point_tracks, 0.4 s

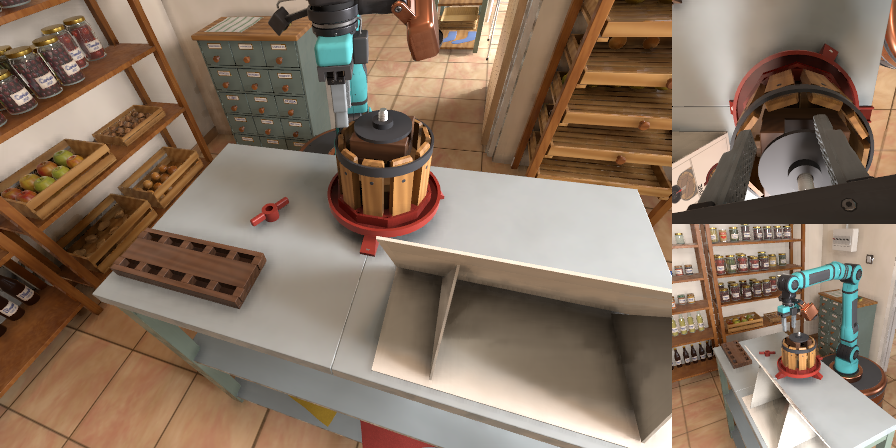R 12 -191 539, 11 67 74, 10 -74 66, 51. Camera 508, -10 -67 -74
0: (334.5, 29.0, 0.450)
1: (340.4, 120.2, 0.515)
2: (343.8, 98.5, 0.562)

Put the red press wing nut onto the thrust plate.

0: (277.2, 74.0, 0.495)
1: (298.1, 151.7, 0.559)
2: (287.9, 131.0, 0.607)
